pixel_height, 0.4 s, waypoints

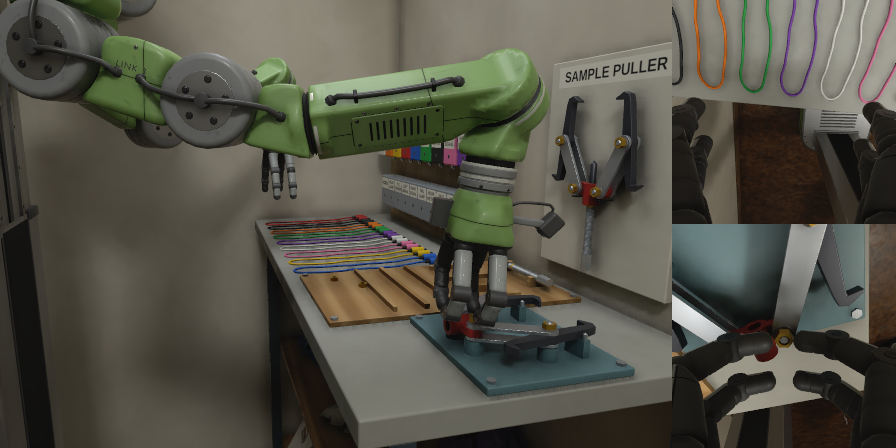R 140 215 559, -15 99 1, -3 0 -100, 15, tips 18 -15 130, 18 15 131, -18 15 130, -18 -15 130. L -137 140 1200, 0 100 0, 31 0 -95, 126, tips 18 74 147, 18 -74 147, -18 -74 147, -18 74 147. Base. Camera 259, 0 18 98, 100 1 0

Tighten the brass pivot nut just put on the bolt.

R461320043500448501499t500500500i500500500m500500500r500500500 L277189119500500500500 B500500500
